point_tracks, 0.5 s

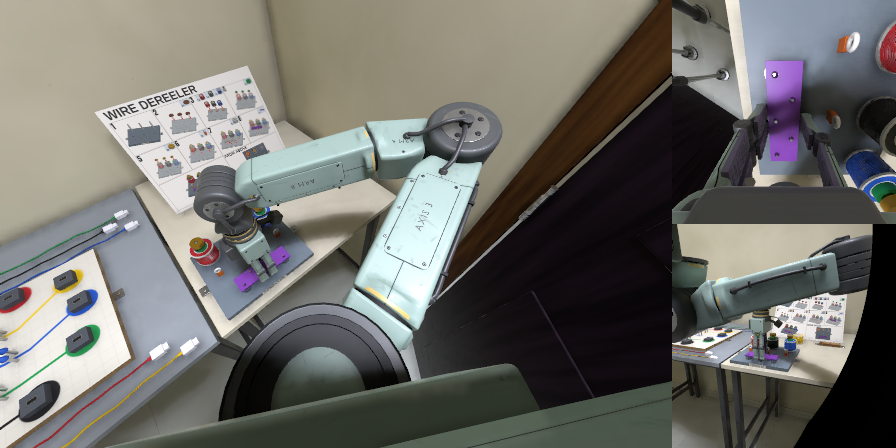R -181 99 560, 0 59 81, -68 -59 43, 42. Base. Head -10 54. Camera 1336, 0 -59 -81
0: (245.0, 236.9, 0.463)
1: (267.5, 272.4, 0.546)
2: (253.8, 255.4, 0.573)
base: (0.000, 0.000, 0.000)
head: (-0.166, 0.938)

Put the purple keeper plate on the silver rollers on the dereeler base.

0: (242.5, 232.6, 0.451)
1: (266.6, 270.5, 0.533)
2: (251.3, 251.5, 0.562)
